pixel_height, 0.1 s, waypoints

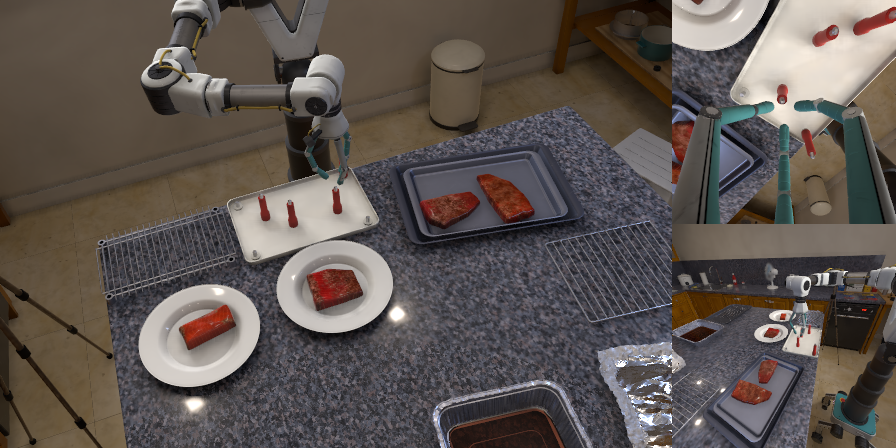R -82 1137 1232, 1 100 1, -43 -1 91, 33, tips 0 -23 199, 20 12 199, -19 12 199. Base. Camera 1258, -5 73 68, 100 7 0

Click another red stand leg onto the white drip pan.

R335177121499500501499t500500500i500500500m500500500 B500499500
